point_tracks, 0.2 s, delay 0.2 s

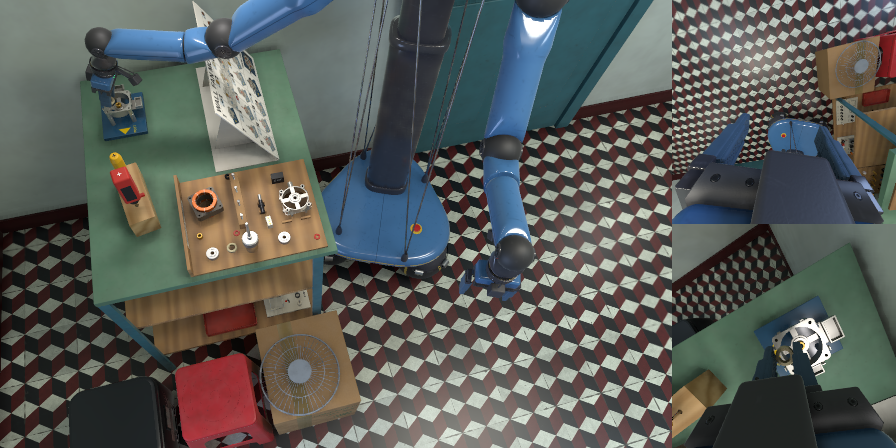R -663 -365 1548, -29 43 86, 6 -88 46, 25. L 361 162 1301, -4 46 89, -99 -15 3, 94. Base. Camera 1356, 4 -46 -89
0: (103.3, 69.2, 1.445)
1: (104.6, 103.3, 1.537)
2: (108.6, 91.2, 1.558)
10: (498.4, 271.0, 1.194)
11: (459.8, 286.0, 1.303)
12: (506.4, 293.2, 1.299)
base: (0.000, 0.000, 0.000)

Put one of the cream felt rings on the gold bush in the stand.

0: (108.8, 66.4, 1.472)
1: (109.8, 99.9, 1.564)
2: (113.5, 88.4, 1.585)
10: (498.4, 271.0, 1.194)
11: (459.8, 286.1, 1.303)
12: (506.4, 293.3, 1.299)
